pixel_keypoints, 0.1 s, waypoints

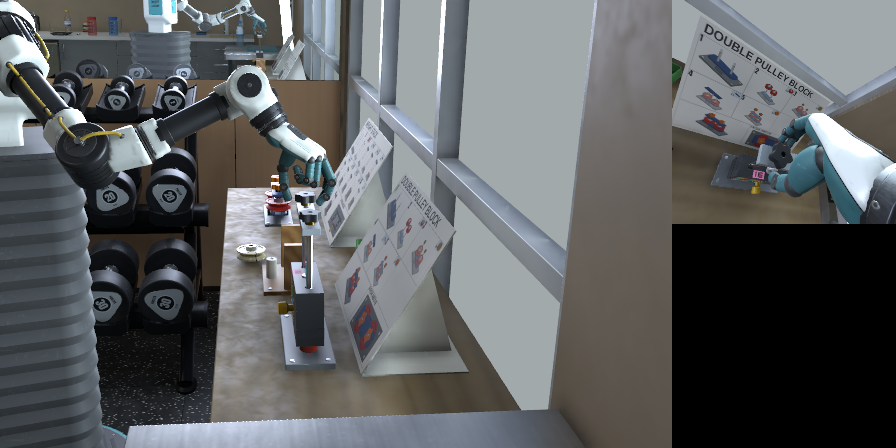R -59 -52 1463, -3 96 28, 99 8 -14, 46, tips 15 16 124, 24 77 125, 6 78 125, -10 41 66, -22 39 59. Base. Camera 661, 2 -95 -30

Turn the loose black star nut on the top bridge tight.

R469360498449457490486454510t501499500i500500500m500500500r500501499l500500500 B500500500
